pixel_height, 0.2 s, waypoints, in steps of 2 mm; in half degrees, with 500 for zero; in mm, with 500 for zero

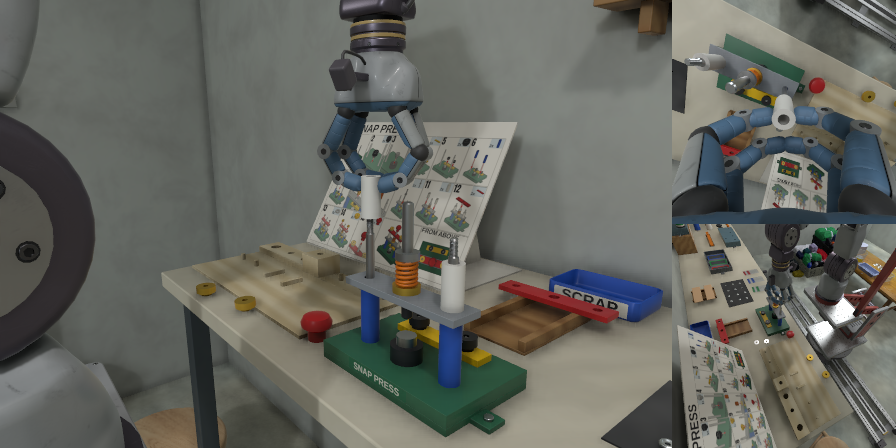R 46 86 541, 0 100 -1, -88 0 48, 15, tips 18 -15 130, 18 16 130, -18 6 130, -18 -5 130. Camera 1104, -1 22 97, 100 2 0

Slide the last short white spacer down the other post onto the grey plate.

R377198504500500500485t500506497i500489494m500490494r500509494
